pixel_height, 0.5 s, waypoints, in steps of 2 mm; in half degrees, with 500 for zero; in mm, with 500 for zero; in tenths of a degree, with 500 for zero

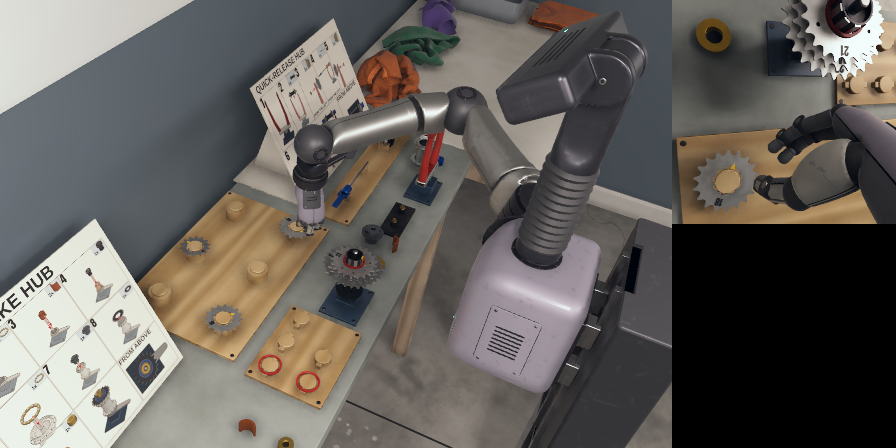R 33 877 1029, -15 78 61, 19 63 -75, 22, tips 13 22 105, 20 56 105, 5 57 105, -8 34 55. Base. Camera 1816, 7 66 75, 99 -10 0

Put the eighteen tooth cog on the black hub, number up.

R299235430524502507500t500500500m500500500r500500500 B500500500
